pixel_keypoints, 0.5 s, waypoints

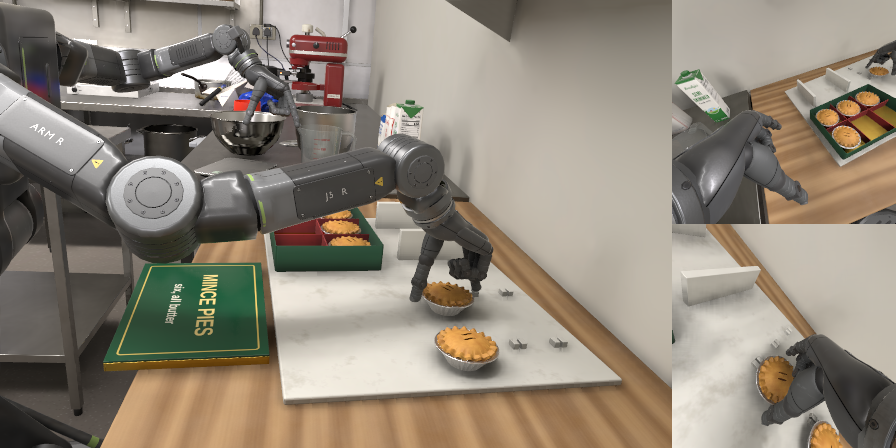R 167 96 769, -6 94 32, 90 -8 42, 66, tips 15 -9 124, 15 102 125, 6 43 74, -10 40 66, -21 39 60. L -148 -238 1197, -3 99 -10, -99 -4 -10, 72, tips 16 12 123, 16 -106 124, 6 -44 75, -10 -40 66, -22 -39 60. Base. Camera 375, 7 -94 -33

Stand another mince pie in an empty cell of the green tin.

R620488503590606508628597499t500513501i500490501m500500500l501500499 L438272500417345500454348500t500500500i500500500m500500500r500500500l500500500 B500500500
